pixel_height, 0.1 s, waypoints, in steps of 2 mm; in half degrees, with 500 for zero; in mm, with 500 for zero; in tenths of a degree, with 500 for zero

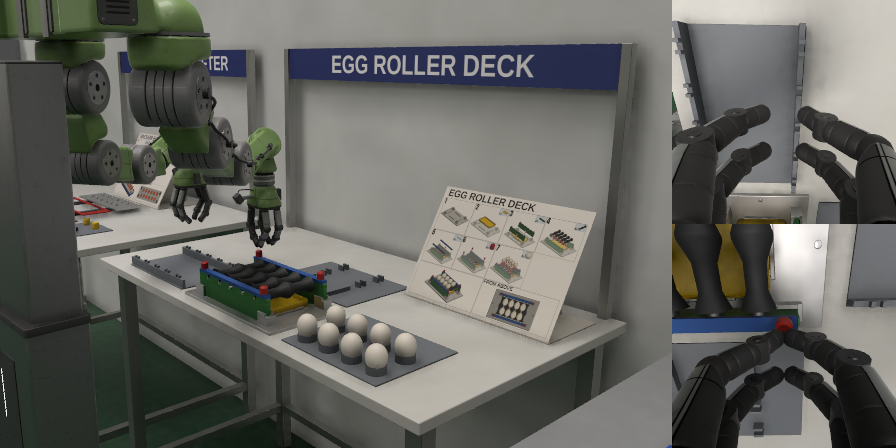R -188 467 1797, 0 100 0, -66 0 75, 0, tips 18 -7 147, 18 7 147, -18 7 147, -18 -8 147. L -418 446 1984, 0 100 0, 76 0 65, 22, tips 18 18 147, 18 -19 147, -18 -19 147, -18 19 146. Base. Camera 1434, 0 23 97, 100 0 0

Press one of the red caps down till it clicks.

R264242480500501500501t500503498i500495497m500496499r500504499 L191216494501499500499t500500500i500500500m500500500r500500500 B500500500
